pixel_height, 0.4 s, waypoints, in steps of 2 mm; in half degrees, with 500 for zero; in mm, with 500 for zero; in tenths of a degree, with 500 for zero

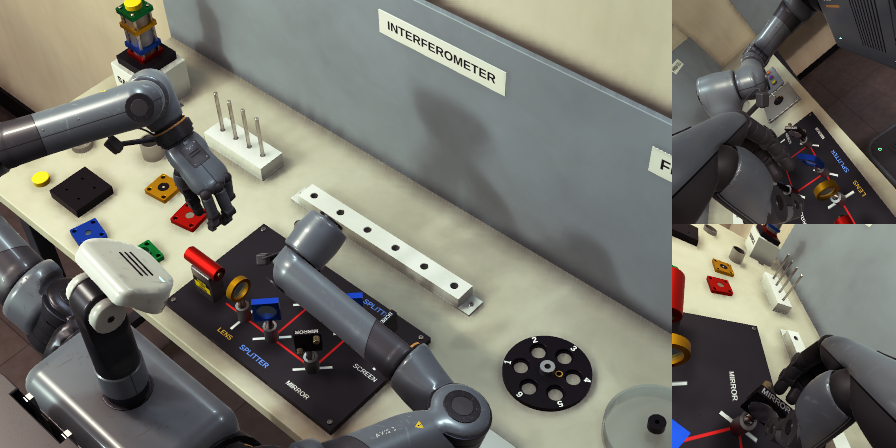R -154 1446 1262, -1 100 4, -9 -4 100, 25, tips 16 26 123, 25 68 124, 6 67 125, -13 40 63. L -313 1308 1264, 1 100 1, -73 0 68, 25, tips 17 -26 123, 25 -67 125, 6 -67 125, -13 -40 67. Base. Camera 2424, -6 73 68, 100 8 0

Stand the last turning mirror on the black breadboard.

R306246515500501500525t500486500i501513500m500513500r500501503 L206214558500500500501t500500500i500500500m500500499r500500500 B500500501
